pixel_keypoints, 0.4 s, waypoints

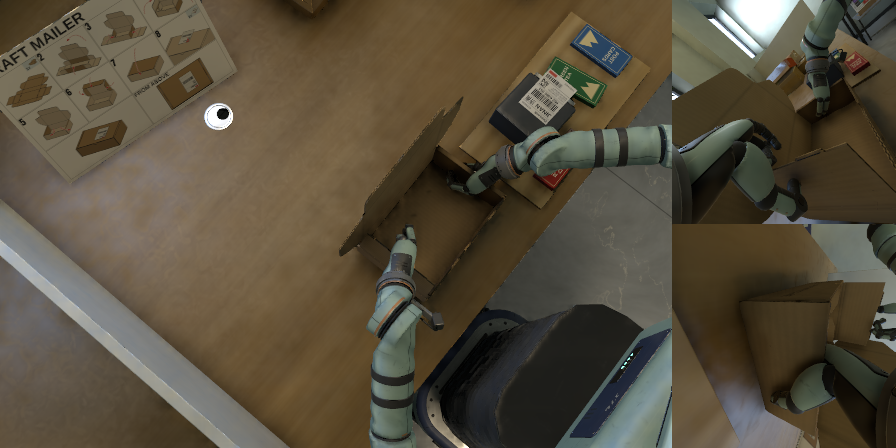R 246 -105 1449, -47 -31 83, -63 77 -8, 5, tips 9 31 104, 17 48 104, 4 48 104. L 120 53 1300, 0 -3 100, -15 99 3, 29, tips 13 -11 90, 13 -68 91, 5 -37 63. Base. Camera 1422, 0 -21 -98

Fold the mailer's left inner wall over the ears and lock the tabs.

R657447505621418504616429504t504513496i500495498m500498499 L556564479548581479548545482t500499499i499500500m500500500 B500500500
